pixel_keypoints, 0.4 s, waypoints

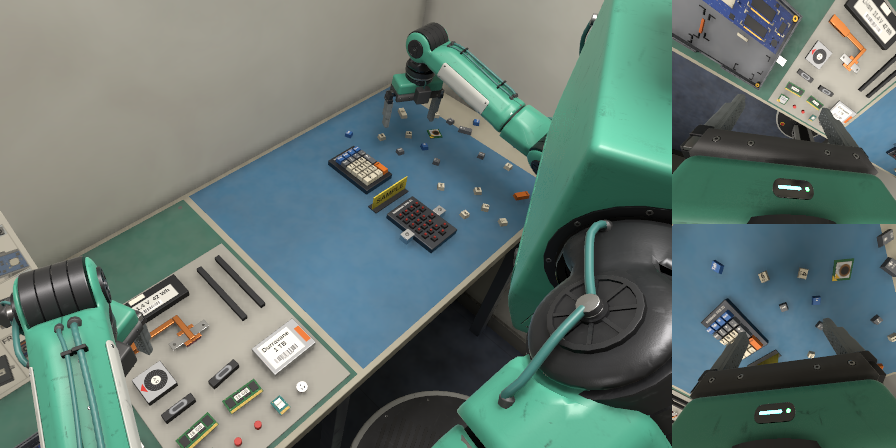R 180 -260 1324, -9 64 77, 95 -17 25, 110. L -289 210 702, -5 65 76, 39 -69 62, 110. Base. Camera 943, 6 -65 -76

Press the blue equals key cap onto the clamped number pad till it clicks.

R603262507568325514617319506 L254671500 B500500500
